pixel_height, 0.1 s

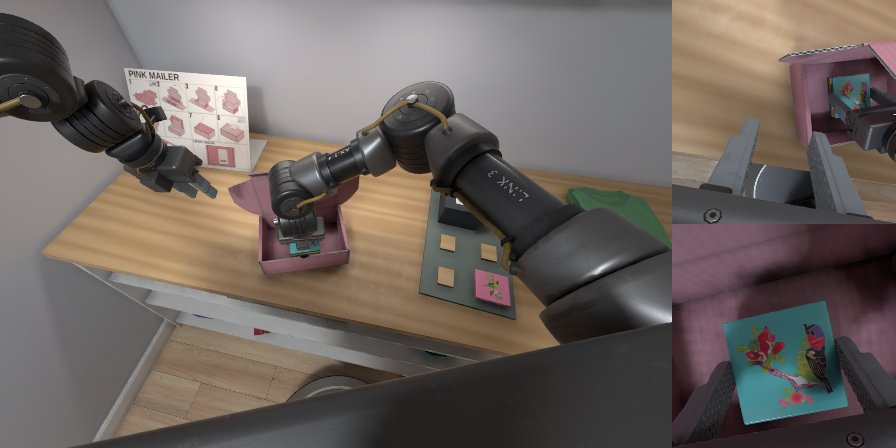R -90 609 406, -6 93 37, 99 0 16, 79. L -281 397 383, 21 95 24, 97 -17 -18, 39. Head -10 53. Camera 647, 0 80 60, 100 0 0

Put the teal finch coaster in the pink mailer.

R303239037500500500494 L199191251500500500500
